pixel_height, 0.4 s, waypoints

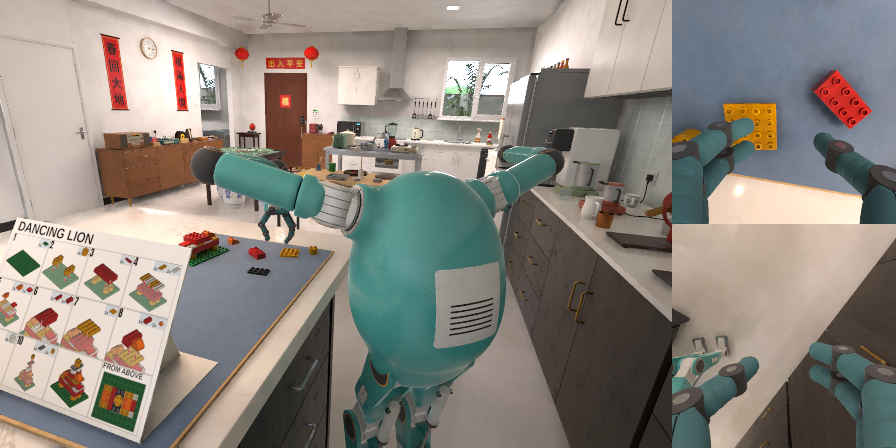R 718 382 1467, 1 100 -1, 95 -1 32, 45, tips 0 -32 146, 12 30 146, -12 31 147. L -188 430 1146, 0 100 0, -99 0 13, 53, tips 0 36 145, 12 -35 147, -12 -35 147. Base. Camera 502, 1 31 95, 100 -4 0

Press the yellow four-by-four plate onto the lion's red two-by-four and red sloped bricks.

R497208120500500500499t500500500i500500500m500500500 L288238065500493500501t500500500i500500500m500500500 B500500500
